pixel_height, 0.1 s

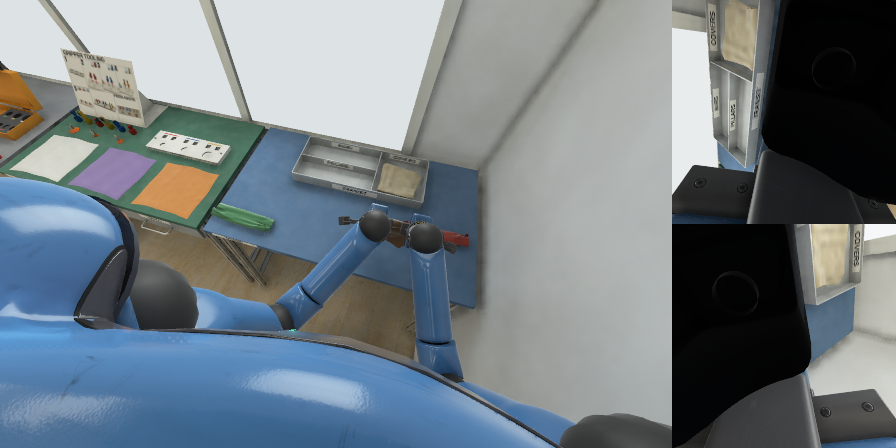R 243 687 398, 18 79 59, 23 -62 75, 6. L 131 686 432, 18 78 60, -22 62 -75, 7. Base. Camera 898, 0 86 51, 100 0 0

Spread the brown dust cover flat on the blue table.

R413226209499500500496 L376217210500500500499 B519500500
